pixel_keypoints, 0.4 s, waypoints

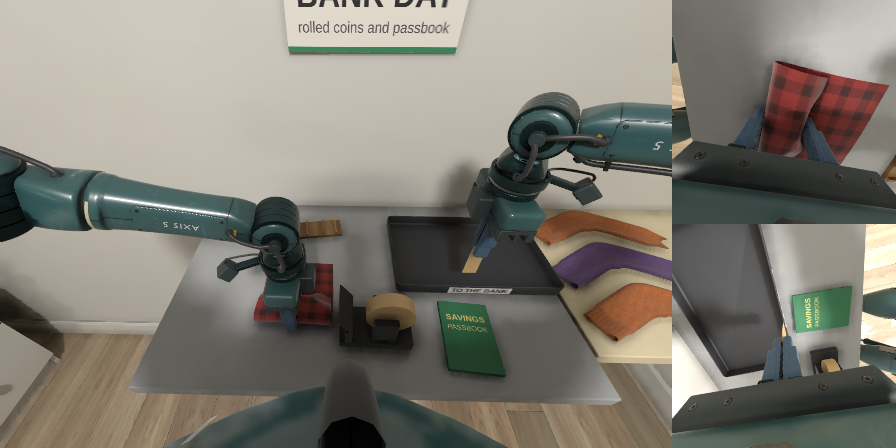R 239 40 467, 0 73 69, -4 69 -73, 1. L -78 154 522, 1 73 68, 5 -68 73, 52. Base. Camera 1267, 0 -73 -69

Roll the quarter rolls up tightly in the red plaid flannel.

R673446500640529496645540504 L439613396454644412447700414 B500500500
